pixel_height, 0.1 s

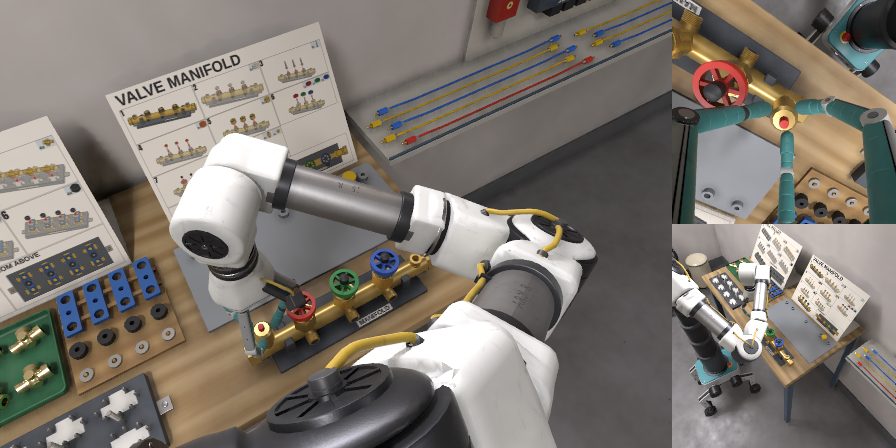R -137 672 289, 0 100 0, -85 0 -53, 31, tips 0 -22 199, 19 9 199, -17 14 200. Base. Camera 769, -3 81 59, 100 3 0

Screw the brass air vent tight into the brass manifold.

R260327101500479500502t500499500i501502499m498501500 B500500500
